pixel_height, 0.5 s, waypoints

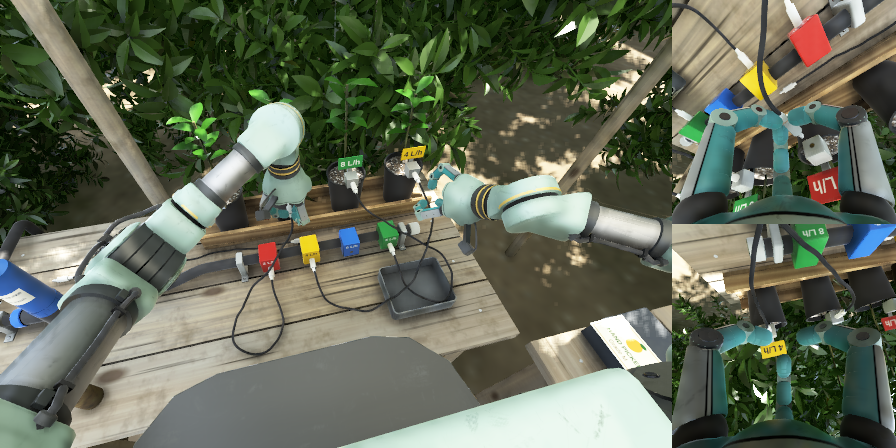R 202 483 462, -34 64 69, -82 -56 11, 31, tips 0 -23 132, 21 12 133, -20 12 132. L -99 525 444, -2 100 8, -99 -1 -12, 5, tips 0 13 132, 6 -7 131, -5 -8 132. Base. Camera 683, 0 78 63, 100 0 0

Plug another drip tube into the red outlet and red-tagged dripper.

R445190204506510509499t500500500i500500501m499501500 L291214157501500500497t500484489i482513483m516514482 B500500500
